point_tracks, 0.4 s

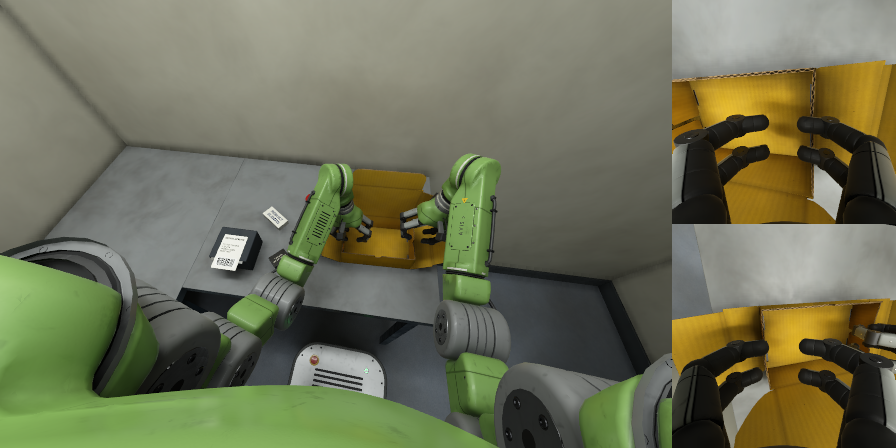R 229 34 709, -24 54 81, -96 -24 -13, 29, tips 18 -22 130, 18 23 130, -18 23 131, -18 -32 135. L 56 40 788, 23 58 78, -95 -4 31, 27, tips 18 20 129, 18 -23 130, -18 -23 130, -18 23 130. Base. Head 10 58. Camera 751, 0 -53 -85
0: (437.1, 210.9, 0.612)
1: (421.1, 236.4, 0.712)
2: (405.6, 232.6, 0.706)
3: (0.018, -0.022, 0.130)
4: (0.018, 0.023, 0.130)
5: (-0.018, 0.023, 0.131)
6: (-0.018, -0.032, 0.135)
10: (344.9, 212.6, 0.695)
11: (345.4, 235.0, 0.795)
12: (359.4, 235.8, 0.781)
13: (0.018, 0.020, 0.129)
14: (0.018, -0.023, 0.130)
15: (-0.018, -0.023, 0.130)
16: (-0.018, 0.023, 0.130)
base: (0.000, 0.000, 0.000)
head: (0.176, 1.011)

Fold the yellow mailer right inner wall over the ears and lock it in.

0: (440.1, 206.0, 0.605)
1: (423.0, 230.9, 0.708)
2: (407.3, 227.0, 0.701)
3: (0.018, -0.023, 0.130)
4: (0.018, 0.023, 0.131)
6: (-0.018, -0.023, 0.131)
10: (343.7, 215.0, 0.705)
11: (343.7, 237.2, 0.806)
12: (360.0, 238.0, 0.788)
13: (0.018, 0.029, 0.135)
16: (-0.018, 0.029, 0.134)
head: (0.174, 1.010)
